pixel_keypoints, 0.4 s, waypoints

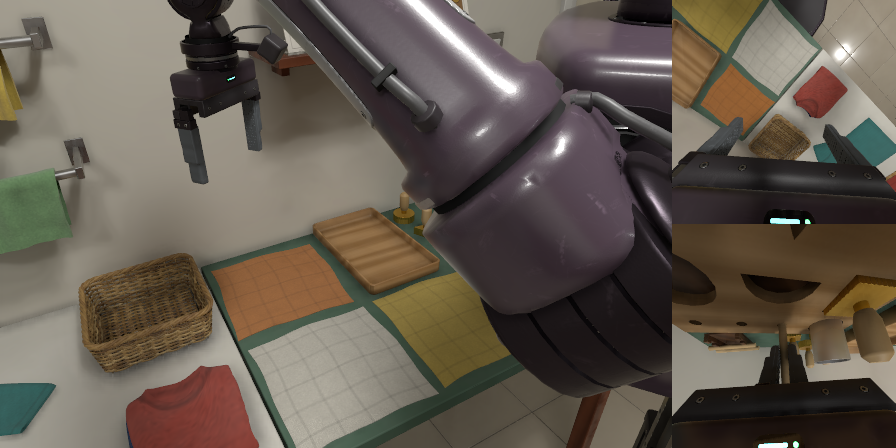R 374 -27 1148, -49 28 82, -74 37 -56, 11. L -146 -92 645, 4 86 51, -45 47 -76, 110. Base. Camera 648, -4 -86 -51

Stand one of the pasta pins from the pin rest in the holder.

R693457500658477505646488494 L378263500361426500420375500 B500500500
